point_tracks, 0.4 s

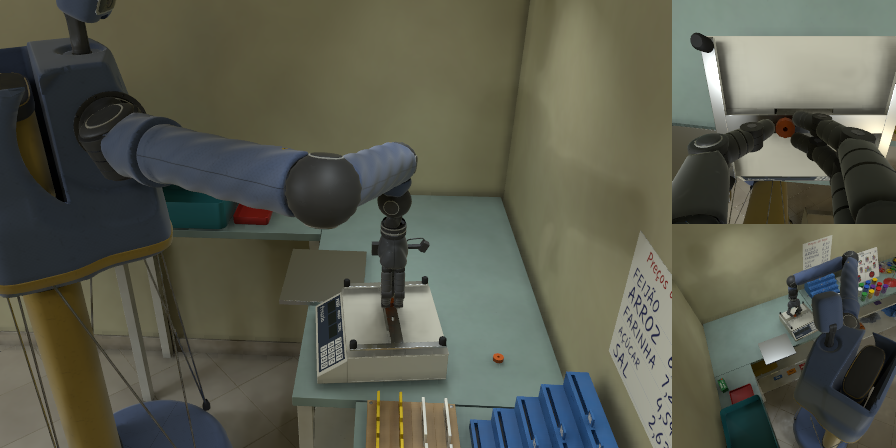R 135 177 1552, 1 87 49, -2 49 -87, 21, tips 0 -23 176, 15 20 177, -15 20 177. Base. Camera 1048, -1 -87 -49
0: (391.6, 253.7, 1.493)
1: (389.6, 290.2, 1.570)
2: (390.5, 300.0, 1.535)
3: (0.000, -0.023, 0.176)
4: (0.015, 0.020, 0.177)
5: (-0.015, 0.020, 0.177)
base: (0.000, 0.000, 0.000)

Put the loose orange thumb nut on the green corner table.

0: (392.3, 253.7, 1.492)
1: (396.5, 291.4, 1.564)
2: (384.7, 298.9, 1.538)
3: (0.000, -0.025, 0.176)
4: (0.015, 0.022, 0.177)
5: (-0.015, 0.022, 0.178)
